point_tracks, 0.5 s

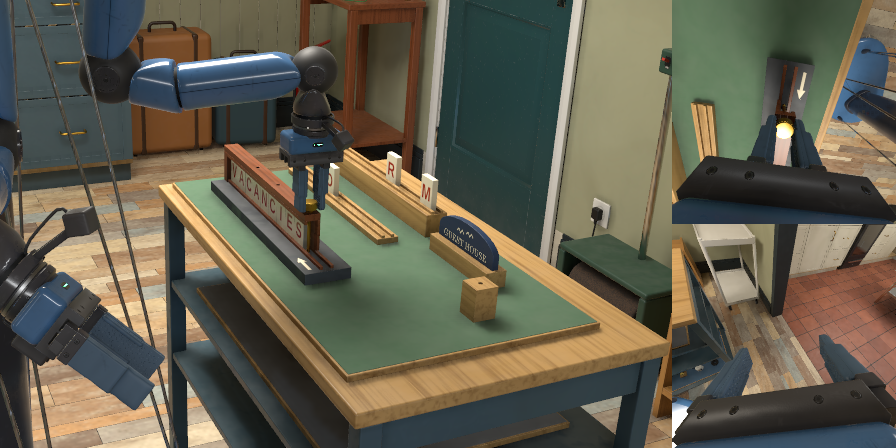R -185 143 943, 78 61 13, 8 11 -99, 94. L -44 -37 1660, -4 93 37, -91 12 -39, 24. Base. Camera 720, 4 -92 -38
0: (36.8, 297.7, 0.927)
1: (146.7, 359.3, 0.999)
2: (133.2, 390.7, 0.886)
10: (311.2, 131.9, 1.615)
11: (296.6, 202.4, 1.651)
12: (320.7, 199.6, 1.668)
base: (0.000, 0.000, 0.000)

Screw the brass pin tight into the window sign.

0: (36.3, 297.7, 0.927)
1: (146.3, 359.3, 0.999)
2: (132.7, 390.8, 0.886)
10: (310.9, 131.5, 1.614)
11: (303.6, 199.0, 1.665)
12: (312.7, 202.1, 1.654)
